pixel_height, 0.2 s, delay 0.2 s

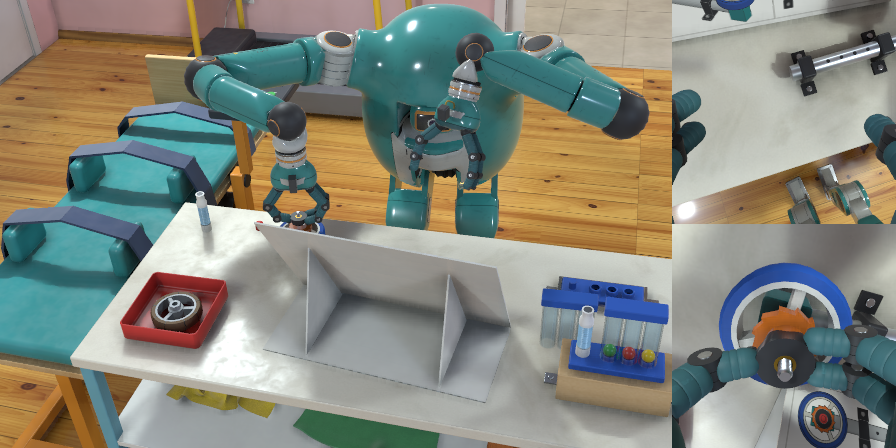R -153 1029 1423, -1 100 1, 100 1 1, 25, tips 0 -22 129, 12 19 130, -12 20 130. L 137 924 1410, -30 87 -39, -80 -1 60, 108, tips 0 63 145, 12 -62 147, -12 -62 146. Base. Camera 1128, -4 59 81, 100 8 0

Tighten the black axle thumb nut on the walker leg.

R298221099499561500506t500496500i500504500m500503500 L442172203500500500501t500500500i500499500m500500500
